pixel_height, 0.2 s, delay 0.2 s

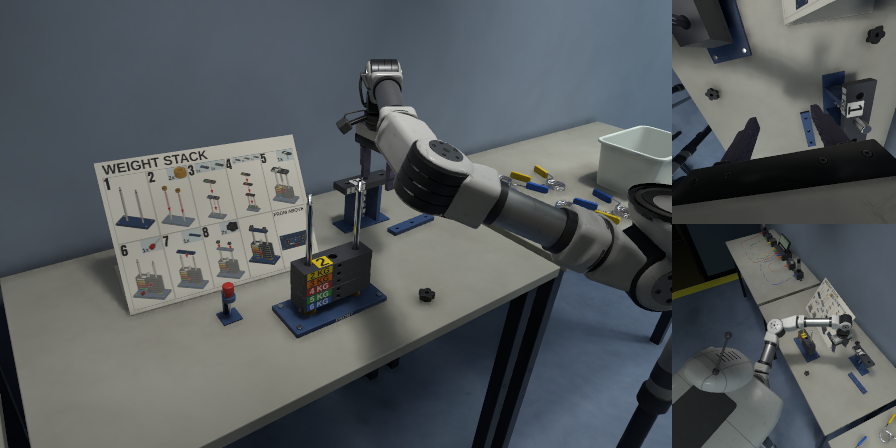R 110 451 1017, 3 100 2, -59 0 81, 72. Base. Camera 652, 2 49 87, 100 -4 0

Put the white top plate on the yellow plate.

R370162188499502503500 B500500500
